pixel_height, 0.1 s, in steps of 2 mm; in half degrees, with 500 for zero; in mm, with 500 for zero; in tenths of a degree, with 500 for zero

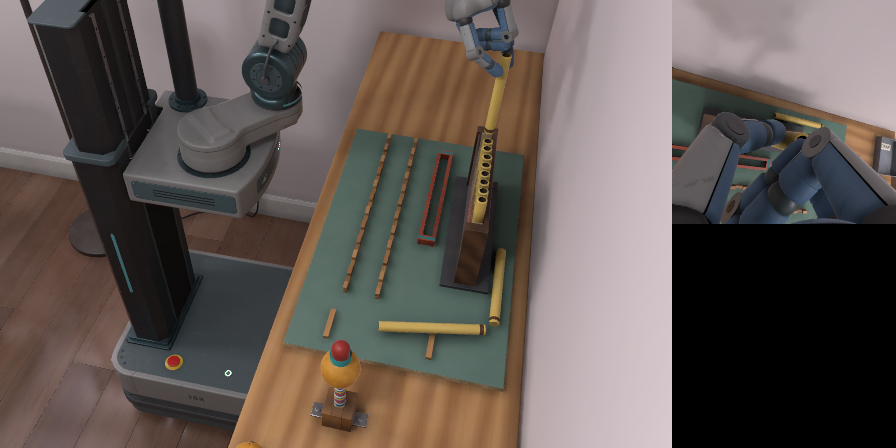R 285 673 1003, 46 81 -38, -65 1 -76, 12, tips 0 -11 157, -23 0 94, 0 20 158, 17 0 122. Base. Camera 1877, 0 73 68, 100 -1 0

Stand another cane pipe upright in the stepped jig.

R500066596499500499488t500508496i500500504m500488494r507500487
